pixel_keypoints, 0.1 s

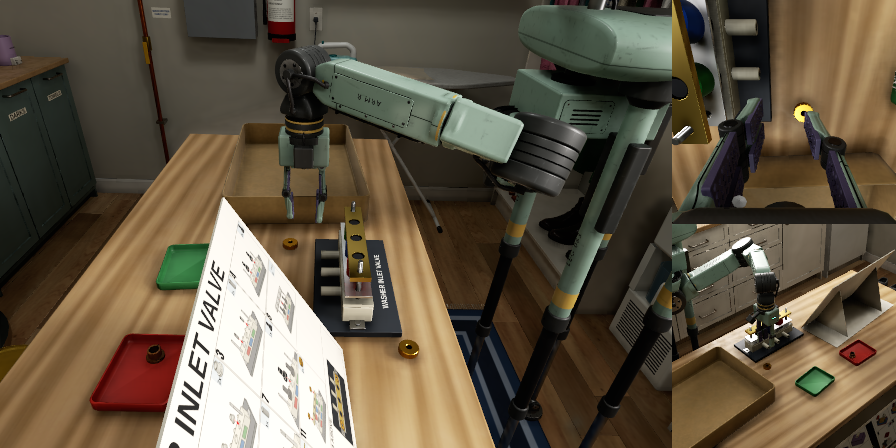R -58 -29 799, -3 85 52, -100 -2 -4, 40. Base. Camera 1383, 4 -85 -52

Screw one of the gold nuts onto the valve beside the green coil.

R457408549473494545442493545
